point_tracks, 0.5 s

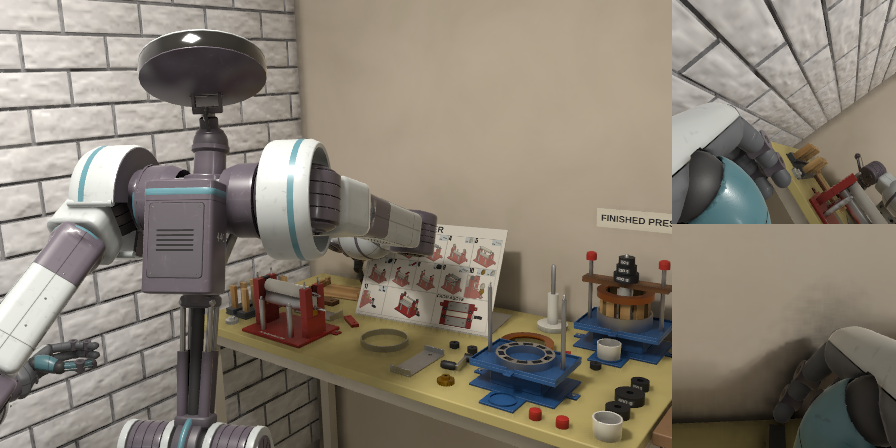R 124 188 2227, 10 86 50, 92 -27 29, 17, tips 28 30 154, 29 85 155, 8 50 80. L -584 313 1542, 96 -6 27, 28 22 -94, 60, tips 21 -18 153, 30 -98 155, 6 -98 155. Base. Camera 675, -5 -98 -20
0: (368.8, 248.6, 2.167)
1: (366.4, 279.7, 2.222)
2: (376.3, 276.4, 2.232)
3: (0.028, 0.030, 0.154)
4: (0.029, 0.085, 0.155)
5: (0.008, 0.050, 0.080)
10: (33.3, 361.3, 1.510)
11: (87.1, 362.3, 1.505)
12: (89.6, 348.6, 1.580)
13: (0.021, -0.018, 0.153)
14: (0.030, -0.098, 0.155)
15: (0.006, -0.098, 0.155)
base: (0.000, 0.000, 0.000)

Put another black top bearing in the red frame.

0: (368.8, 249.1, 2.167)
1: (368.1, 279.6, 2.224)
2: (374.7, 277.4, 2.231)
3: (0.028, 0.038, 0.154)
4: (0.029, 0.074, 0.155)
10: (33.2, 361.3, 1.510)
11: (87.0, 362.4, 1.505)
12: (89.5, 348.7, 1.580)
13: (0.022, -0.018, 0.153)
15: (0.006, -0.098, 0.154)
